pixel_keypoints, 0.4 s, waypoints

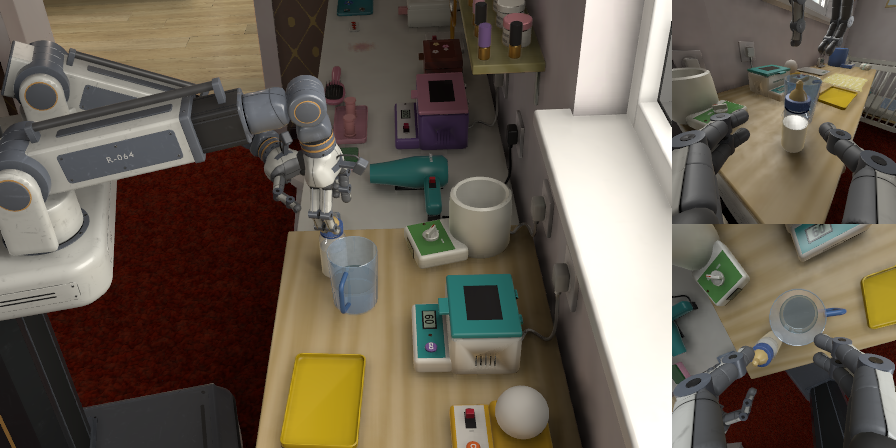R 3 -24 1498, 21 72 66, -36 69 -63, 65, tips 0 -42 145, 12 41 146, -12 41 146. L -42 -55 1681, 57 61 -55, -82 39 -42, 78, tips 0 48 145, 12 -47 146, -12 -47 146. Camera 1930, -7 -80 -60

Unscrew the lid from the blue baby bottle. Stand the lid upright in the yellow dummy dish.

R486387559504450552477485551i500501500m500501500 L445454504455519504495491504t500500500i500500500m500500500
